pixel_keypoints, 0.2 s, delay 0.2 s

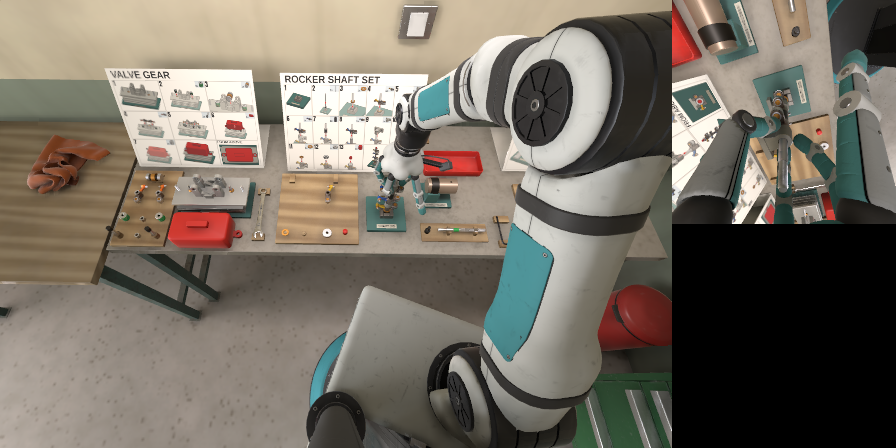R 156 -105 838, -1 44 90, -94 29 -15, 25, tips 0 -20 146, 97 -32 142, 12 17 146, -12 17 146, -97 -31 142. Base. Camera 1705, 0 -44 -90

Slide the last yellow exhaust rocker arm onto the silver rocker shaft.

R568394491567433493549441491t500496500i512497492m503503500r498503500l489496491 B500500500
